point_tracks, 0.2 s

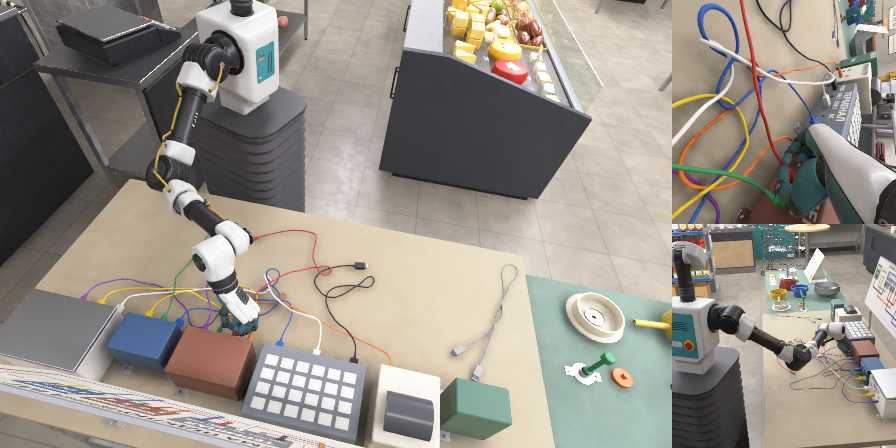R -251 270 900, -37 86 34, 93 36 11, 0, tips 18 39 106, 19 55 109, 7 45 62, -10 43 56, -22 42 51. Base. Camera 910, 7 -65 -75
0: (248.1, 293.3, 0.859)
1: (230.0, 330.6, 0.899)
2: (237.7, 333.2, 0.901)
3: (0.018, 0.039, 0.106)
4: (0.019, 0.055, 0.109)
5: (0.007, 0.045, 0.062)
6: (-0.010, 0.043, 0.056)
7: (-0.022, 0.042, 0.051)
base: (0.000, 0.000, 0.000)

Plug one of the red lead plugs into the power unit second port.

0: (248.1, 293.1, 0.860)
1: (230.1, 330.4, 0.899)
2: (237.8, 333.0, 0.902)
3: (0.018, 0.043, 0.103)
4: (0.020, 0.050, 0.105)
5: (0.007, 0.044, 0.065)
6: (-0.010, 0.042, 0.058)
7: (-0.021, 0.041, 0.052)
